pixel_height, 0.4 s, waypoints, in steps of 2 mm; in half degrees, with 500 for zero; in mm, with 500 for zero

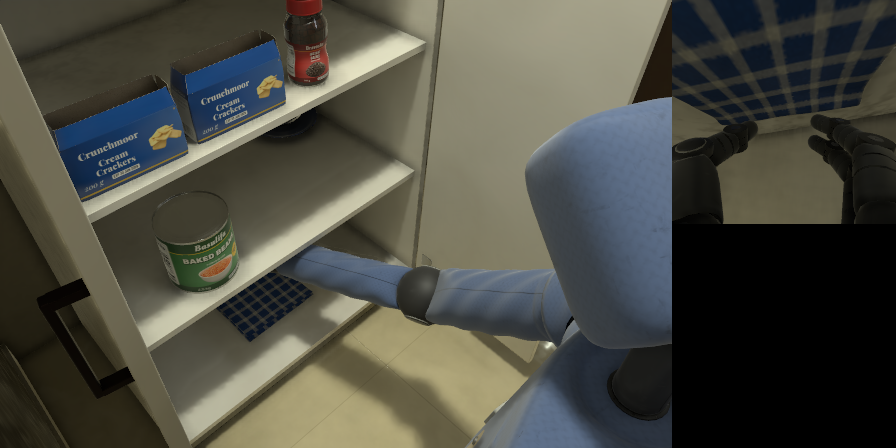R -373 1245 1168, -45 67 60, -86 -15 -48, 68, tips 0 -46 176, 15 44 178, -15 44 178. Camera 1383, -2 70 71, 100 3 0

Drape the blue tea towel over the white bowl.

R221255057499499500501t500500500i500500500m500500500
